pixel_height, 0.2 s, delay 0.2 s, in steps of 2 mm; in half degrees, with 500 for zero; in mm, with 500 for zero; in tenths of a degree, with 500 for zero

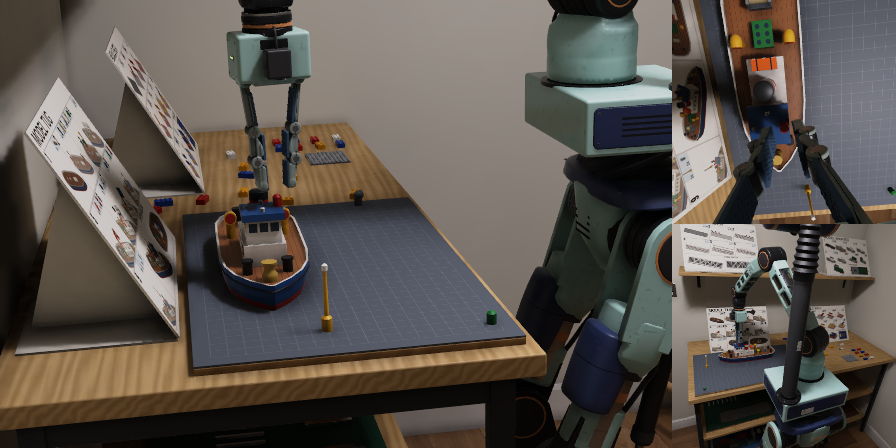R -93 338 1422, 0 100 0, 95 0 31, 24. Base. Camera 1321, -1 28 96, 100 4 0

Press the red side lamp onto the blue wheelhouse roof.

R275185482 B500500500
